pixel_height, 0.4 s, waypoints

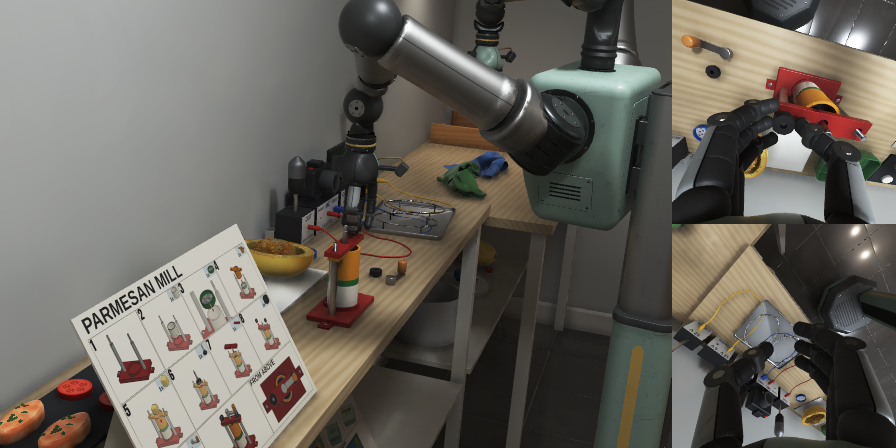R 393 377 2285, -1 100 0, 56 0 -83, 24, tips 0 -22 144, 23 20 146, 0 20 146, -23 19 146. L 64 527 1676, -1 100 0, -21 0 -98, 22, tips 0 20 145, 23 -14 145, 0 -20 147, -23 -13 145. Base. Camera 697, 1 30 95, 100 -5 0

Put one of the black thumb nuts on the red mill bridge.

R480101321500500500501t500500500i500499500m500500500r500499500 L355222170499608501485t500493498i500501500m500509497r500500500 B500500500
